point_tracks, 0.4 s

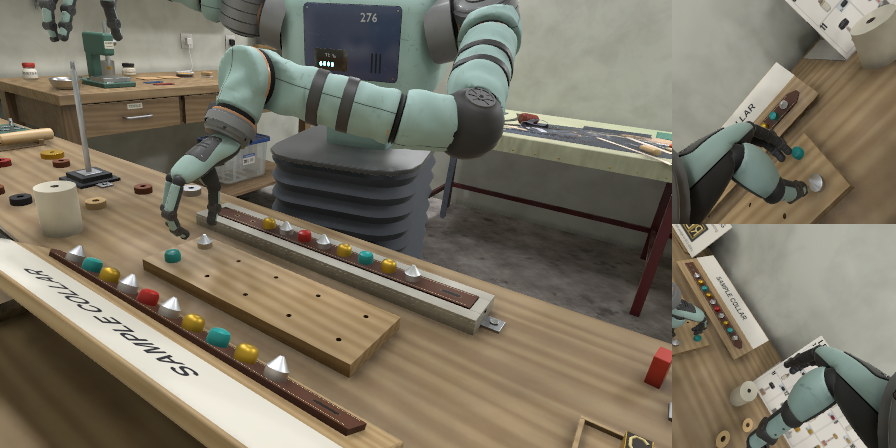R -347 -269 648, -6 92 39, -34 35 -87, 81, tips 13 -10 103, 18 89 104, 3 90 105. L -182 -2 598, -5 92 39, 57 -30 76, 37, tips 13 -15 105, 20 -64 106, 6 -64 106. Camera 299, 6 -92 -39
0: (75.6, -66.5, 0.602)
1: (116.4, 33.0, 0.692)
2: (58.4, 32.0, 0.605)
3: (0.013, -0.010, 0.103)
4: (0.018, 0.089, 0.104)
5: (0.003, 0.090, 0.105)
10: (188.0, 129.8, 0.551)
11: (212.3, 215.6, 0.620)
12: (177.2, 228.5, 0.577)
13: (0.013, -0.015, 0.105)
14: (0.020, -0.064, 0.106)
15: (0.006, -0.064, 0.106)

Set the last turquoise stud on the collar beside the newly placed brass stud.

0: (75.9, -66.4, 0.602)
1: (116.6, 33.0, 0.693)
2: (58.6, 32.0, 0.605)
10: (161.4, 134.1, 0.529)
11: (188.6, 223.0, 0.597)
12: (150.0, 236.6, 0.553)
